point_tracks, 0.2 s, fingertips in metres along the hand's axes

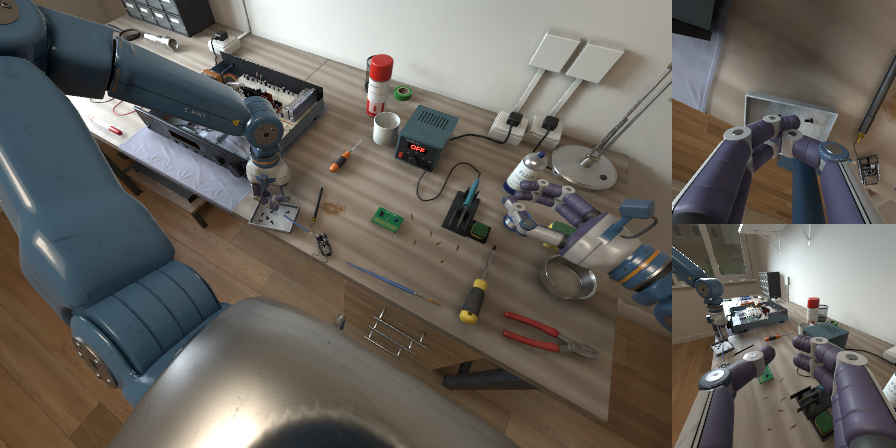R 300 -42 450, -56 -60 57, 82 -49 29, 19, tips 0 -18 145, 12 17 147, -12 18 147. L -157 -51 697, -8 57 82, 99 13 1, 0, tips 0 -8 135, 12 8 138, -12 8 138. Camera 607, -1 -52 -86
0: (601.0, 245.1, 0.382)
1: (511.9, 202.7, 0.445)
2: (527.0, 191.8, 0.456)
3 thumb: (0.000, -0.018, 0.145)
4 index: (0.012, 0.017, 0.147)
5 middle: (-0.012, 0.018, 0.147)
10: (267.0, 167.9, 0.599)
11: (276.7, 203.3, 0.697)
12: (268.8, 202.3, 0.697)
13 thumb: (0.000, -0.008, 0.135)
14 index: (0.012, 0.008, 0.138)
15 middle: (-0.012, 0.008, 0.138)

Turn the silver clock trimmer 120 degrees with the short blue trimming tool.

0: (600.8, 245.2, 0.382)
1: (511.8, 202.7, 0.445)
2: (526.9, 191.7, 0.456)
3 thumb: (0.000, -0.019, 0.145)
4 index: (0.012, 0.018, 0.146)
5 middle: (-0.012, 0.018, 0.146)
10: (266.9, 166.1, 0.595)
11: (276.6, 201.9, 0.693)
12: (268.7, 200.9, 0.693)
13 thumb: (0.000, -0.025, 0.122)
14 index: (0.012, 0.022, 0.129)
15 middle: (-0.012, 0.022, 0.130)
